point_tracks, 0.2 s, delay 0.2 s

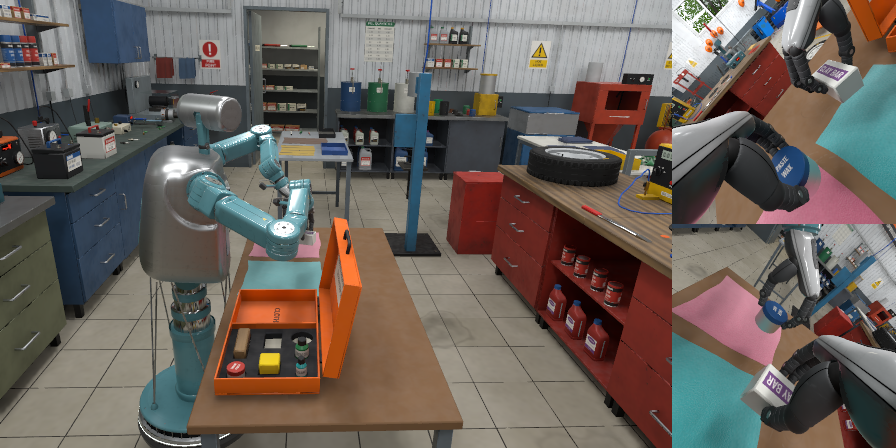R -113 35 1725, -3 94 34, 22 -33 92, 38, tips 15 19 124, 21 72 125, 4 73 125. L -161 -18 1867, -3 94 34, -98 -10 18, 50, tips 15 -15 124, 21 -80 125, 3 -80 125. Base. Camera 1580, 3 -94 -34
0: (304.1, 201.0, 1.684)
1: (301.7, 235.4, 1.698)
2: (306.2, 229.9, 1.751)
3: (0.015, 0.019, 0.124)
4: (0.021, 0.072, 0.125)
5: (0.004, 0.073, 0.125)
10: (294.1, 188.9, 1.827)
11: (285.5, 217.6, 1.873)
12: (302.8, 219.2, 1.861)
13: (0.015, -0.015, 0.124)
14: (0.021, -0.080, 0.125)
15: (0.003, -0.080, 0.125)
base: (0.000, 0.000, 0.000)

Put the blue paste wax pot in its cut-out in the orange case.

0: (304.0, 201.2, 1.683)
1: (302.2, 234.9, 1.703)
2: (305.6, 230.7, 1.744)
3: (0.017, 0.043, 0.119)
4: (0.020, 0.057, 0.122)
5: (0.004, 0.065, 0.123)
10: (294.1, 188.9, 1.826)
11: (287.4, 217.7, 1.871)
12: (301.0, 219.0, 1.861)
13: (0.017, -0.039, 0.119)
14: (0.020, -0.064, 0.123)
15: (0.004, -0.071, 0.123)
base: (0.001, -0.013, -0.111)
